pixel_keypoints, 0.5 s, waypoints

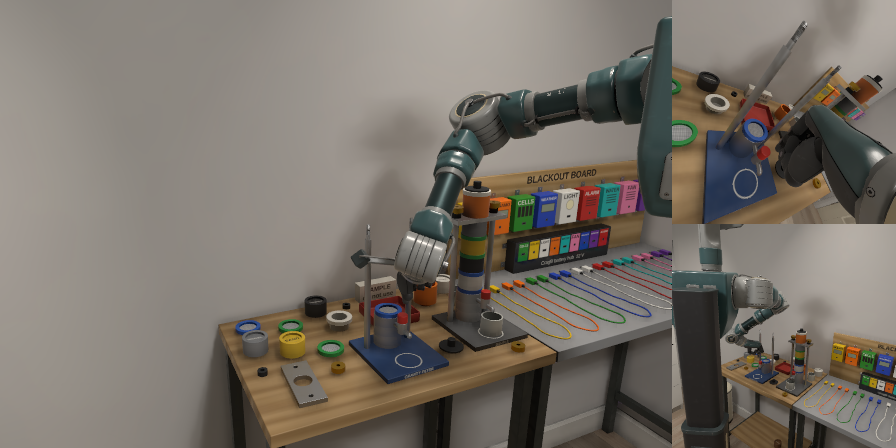R 145 151 1038, 4 81 58, 13 -58 80, 0, tips 21 44 80, 18 45 124, 6 44 74, -10 40 66, -22 39 60. Base. Camera 595, -1 -96 -29

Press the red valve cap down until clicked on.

R571543509569616508569605508t500500501i500502501m500500500r500500500l500500501 B500500500
